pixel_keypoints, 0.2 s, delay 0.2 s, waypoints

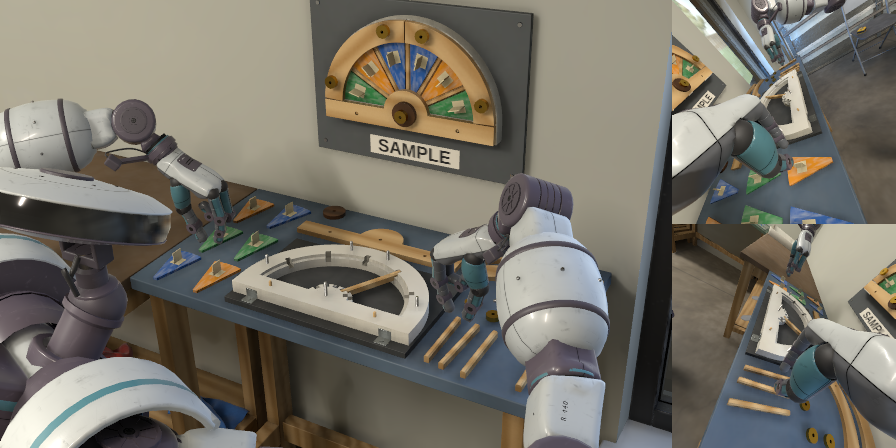R 202 135 1467, 4 86 50, -71 -33 63, 6, tips 21 39 153, 24 77 155, 9 54 93. L -242 18 1702, 15 88 45, -94 -2 35, 4, tips 21 -41 153, 24 -76 155, 9 -54 93. Camera 1755, -5 -88 -48

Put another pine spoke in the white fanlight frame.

R644579494647675493632665494t500499500i500499500m500500500 L360428500368512500379513500t500500500i500500500m500500500
